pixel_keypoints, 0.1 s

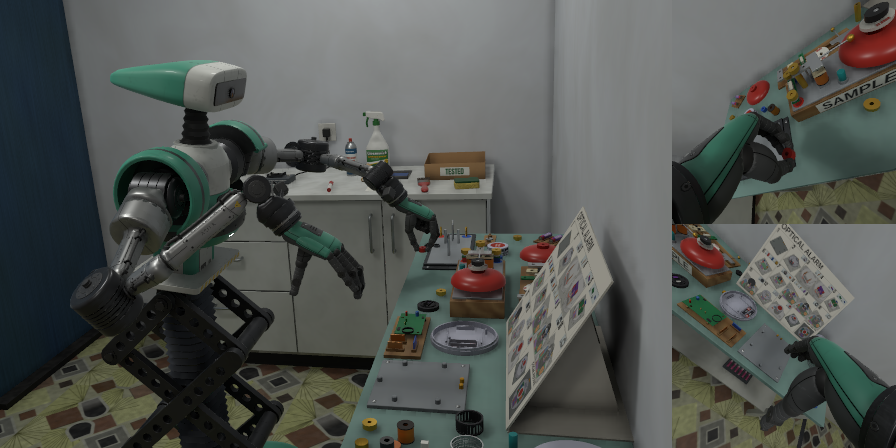R -18 118 1247, 7 96 27, 99 -3 -14, 96, tips 15 -12 123, 21 106 124, 4 106 125, -13 107 122, -28 104 102. L 227 59 1820, 7 96 27, -100 7 2, 11, tips 15 -34 124, 24 -60 126, 7 -59 125, -10 -43 56, -22 -41 51. Base. Camera 648, -7 -96 -28

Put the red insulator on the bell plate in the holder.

R484501500t500500500i500500500m500500500r500500500l500500500 L587455527586519526592518527t502485495i498508497m500507497r500500500l500500500
